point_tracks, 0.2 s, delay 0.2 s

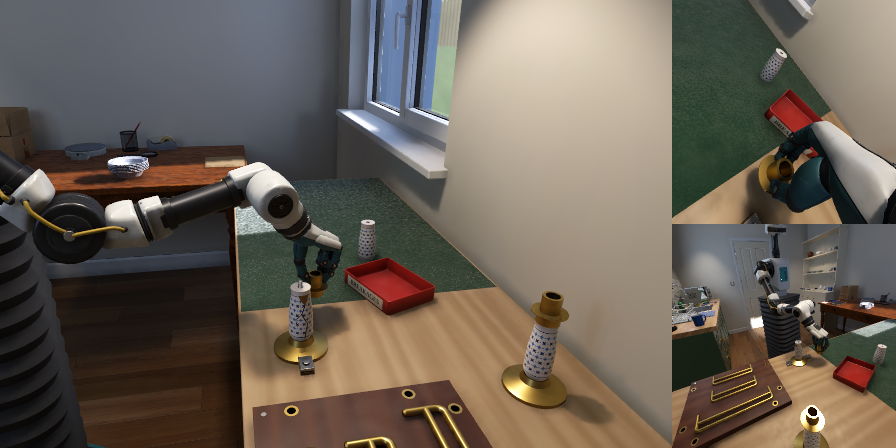R -43 107 930, -3 93 38, 75 -23 62, 22, tips 15 28 124, 24 65 126, 6 64 126, -10 43 56, -22 42 51. Base. Camera 526, 2 -93 -37
0: (314.4, 220.8, 0.885)
1: (305.6, 279.4, 0.917)
2: (321.8, 273.2, 0.943)
3: (0.015, 0.028, 0.124)
4: (0.024, 0.065, 0.126)
5: (0.006, 0.064, 0.126)
6: (-0.010, 0.043, 0.056)
7: (-0.022, 0.042, 0.051)
base: (0.000, 0.000, 0.000)

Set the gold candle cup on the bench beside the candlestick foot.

0: (313.9, 230.8, 0.894)
1: (307.5, 286.5, 0.934)
2: (319.9, 284.3, 0.944)
3: (0.017, 0.051, 0.116)
4: (0.022, 0.053, 0.122)
5: (0.006, 0.053, 0.121)
7: (-0.021, 0.041, 0.051)
